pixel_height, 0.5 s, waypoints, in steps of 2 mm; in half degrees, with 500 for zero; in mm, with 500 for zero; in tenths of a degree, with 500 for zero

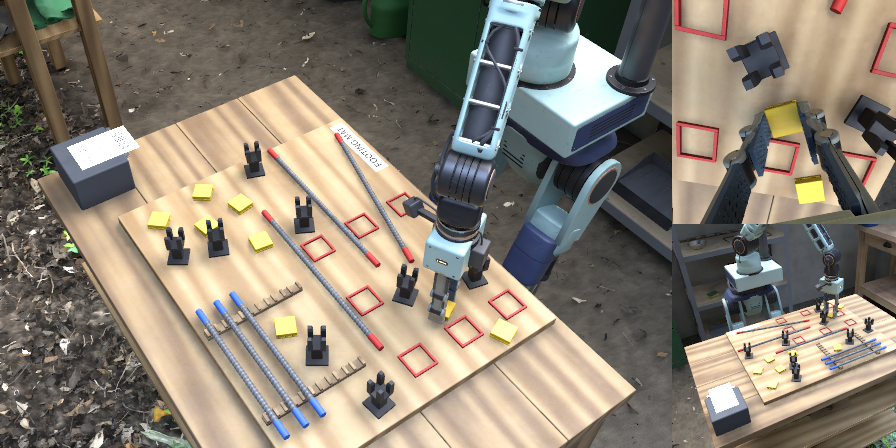R 177 1001 751, -1 100 0, 48 0 88, 33. Base. Camera 1893, 0 73 68, 100 0 0

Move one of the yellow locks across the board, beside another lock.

R433278476500500500469 B500500500
